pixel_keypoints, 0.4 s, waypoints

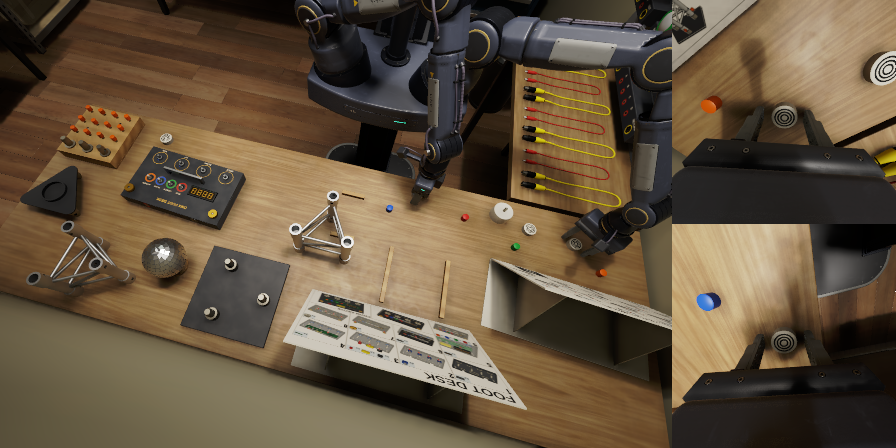R 249 -95 971, -4 40 91, 40 -83 38, 56. L 692 58 919, -3 40 92, -59 -75 31, 57. Base. Camera 858, 3 -40 -92

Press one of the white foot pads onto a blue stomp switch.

R592420499578459508582445492 L771504500732521494742536507 B500500500
